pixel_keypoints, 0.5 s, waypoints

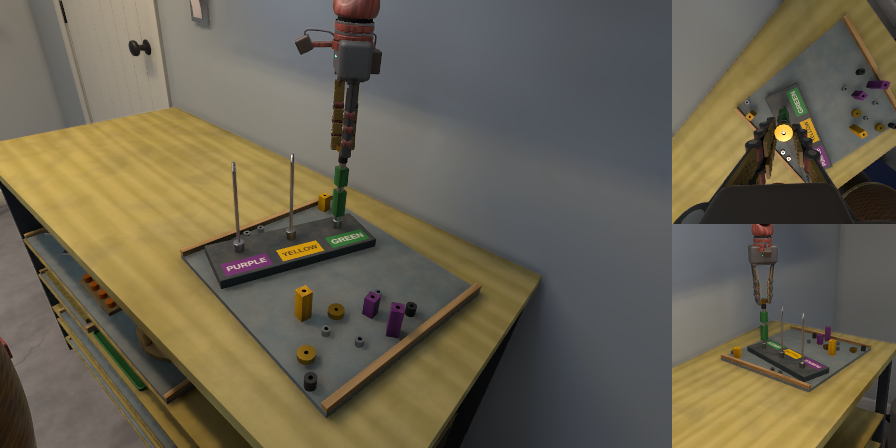R 16 -150 744, -7 84 54, 11 55 -83, 25. Base. Camera 496, 8 -83 -54

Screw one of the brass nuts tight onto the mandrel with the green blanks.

R513278501512374493502382509 B500500500
